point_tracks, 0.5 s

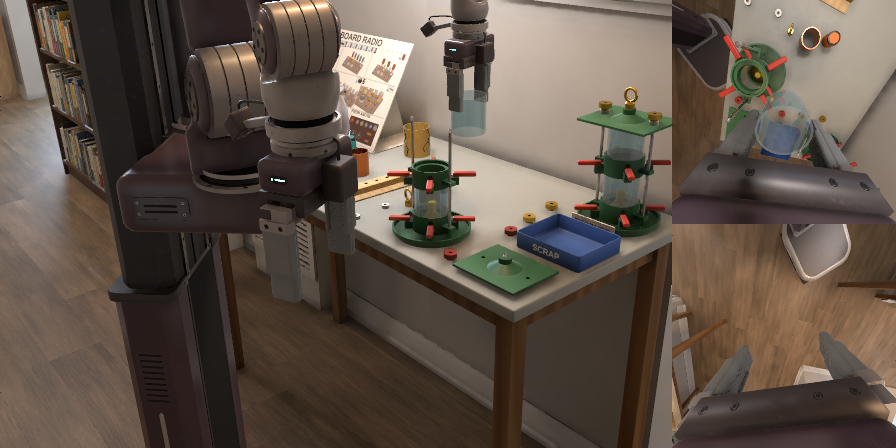R -21 39 764, 6 90 42, 50 -40 77, 94. L 258 -240 1488, 6 90 43, 73 -33 60, 68. Base. Camera 686, -6 -91 -42
0: (304.7, 148.5, 0.713)
1: (282.9, 288.8, 0.720)
2: (342.2, 238.8, 0.808)
10: (468.5, 37.0, 1.437)
11: (481.7, 93.8, 1.514)
12: (453.3, 104.6, 1.462)
base: (0.000, 0.000, 0.000)

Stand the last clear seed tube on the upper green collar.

0: (303.3, 148.3, 0.713)
1: (281.5, 288.5, 0.720)
2: (341.0, 238.7, 0.808)
10: (435.3, 12.0, 1.393)
11: (443.5, 71.5, 1.477)
12: (427.0, 82.8, 1.411)
